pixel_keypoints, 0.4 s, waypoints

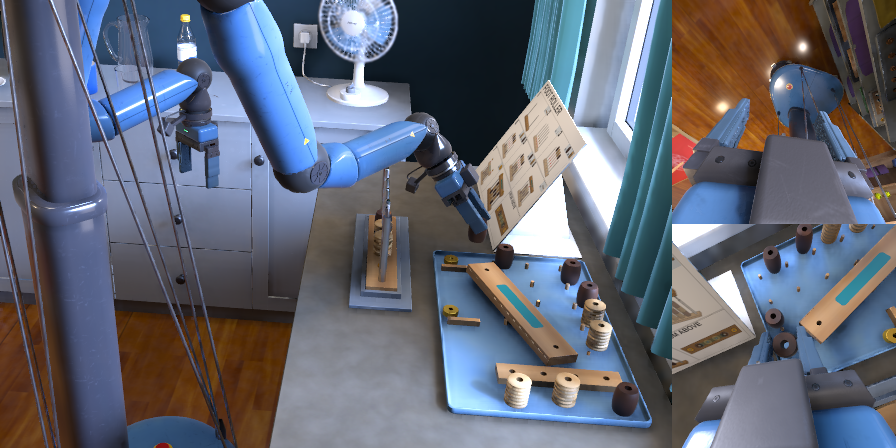R 294 -6 1582, 57 79 20, -31 44 -85, 36. L -305 -111 1726, -4 88 47, 68 37 -64, 94. Base. Camera 832, 4 -88 -47

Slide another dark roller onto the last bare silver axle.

R570365451605429456604444460 L360348500 B500500500
